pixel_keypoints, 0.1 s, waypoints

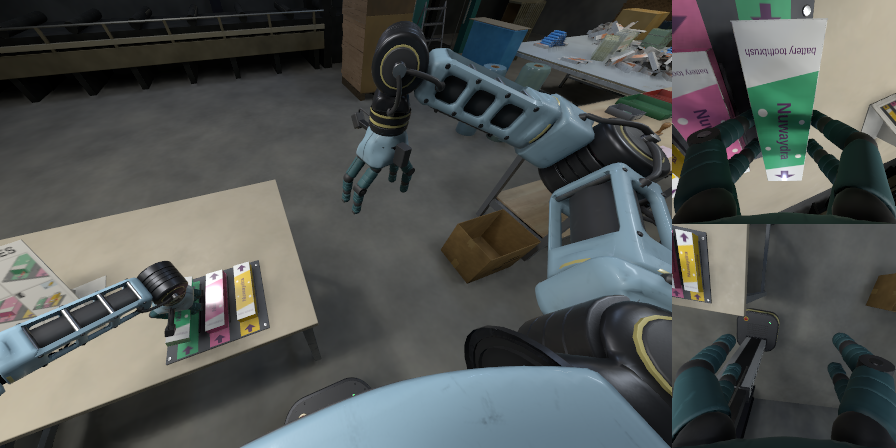R 80 -66 451, 0 64 77, 86 -39 32, 101, tips 18 -58 131, 19 59 131, -19 59 131, -19 -58 131. L -442 235 636, -38 52 77, -89 1 -45, 46, tips 19 30 131, 19 -32 131, -19 -31 131, -19 31 131. Base. Head -20 50. Camera 1565, 0 -64 -77

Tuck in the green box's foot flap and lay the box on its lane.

R549366498512467496562434501t500499500i500500500m500501500r500500500 L331602520335620538356614519t500491498i501514497m501515496r501486497 B500500500 E501500
